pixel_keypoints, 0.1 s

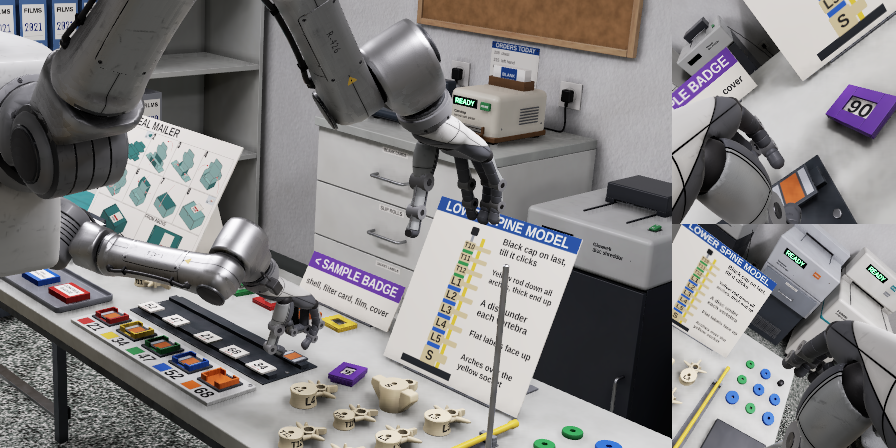R 135 -7 1364, -5 96 29, 77 -15 63, 104, tips 9 -10 133, 25 112 135, 7 113 135, -11 113 131. L -74 217 1884, -5 95 29, -75 16 -65, 22, tips 15 -24 122, 17 -77 124, 7 -47 80, -11 -44 71. Base. Camera 782, 5 -96 -29

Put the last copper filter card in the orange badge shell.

R614349500 L459597502446699501467689503t500500500m500500500r500500500 B500500500
